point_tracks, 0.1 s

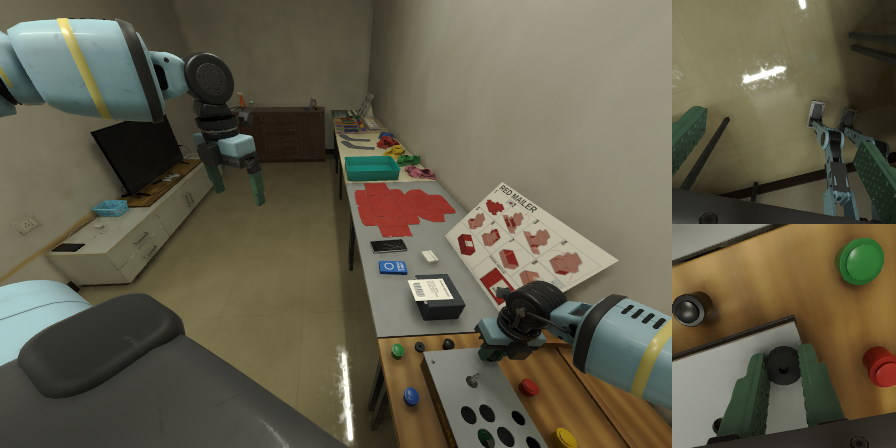R 375 317 545, 0 81 59, 100 2 -2, 23. L -212 -68 487, 0 80 60, 89 27 -36, 110. Base. Camera 647, 0 -81 -59
0: (512.4, 327.3, 0.474)
1: (480.2, 353.3, 0.545)
2: (498.0, 353.9, 0.544)
10: (220.9, 134.4, 0.416)
11: (260.7, 198.6, 0.463)
12: (216.7, 185.5, 0.511)
base: (0.000, 0.000, 0.000)

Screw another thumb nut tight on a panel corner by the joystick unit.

0: (511.9, 327.0, 0.474)
1: (480.1, 349.2, 0.553)
2: (497.4, 357.3, 0.538)
10: (220.8, 134.4, 0.416)
11: (260.6, 198.6, 0.463)
12: (216.6, 185.5, 0.511)
